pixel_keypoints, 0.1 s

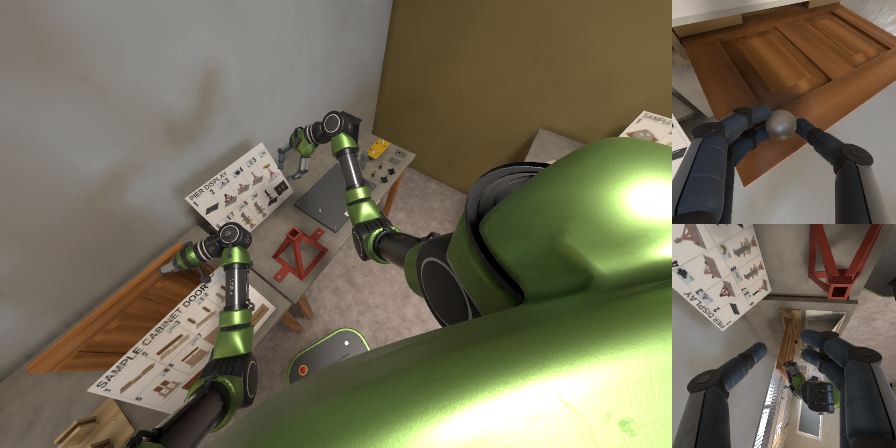R -170 -184 798, -55 67 50, 73 68 -10, 36, tips 0 -27 146, 12 26 146, -12 26 147. L -490 131 706, -78 34 53, -47 24 -85, 21, tips 0 19 145, 12 -22 146, -12 -17 146. Base. Camera 960, 0 -52 -86

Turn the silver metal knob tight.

R467376500446413499455426501t500500500i500501500m500501500 L370543551337562511345561496t500492497i500508498m500506498 B500500500
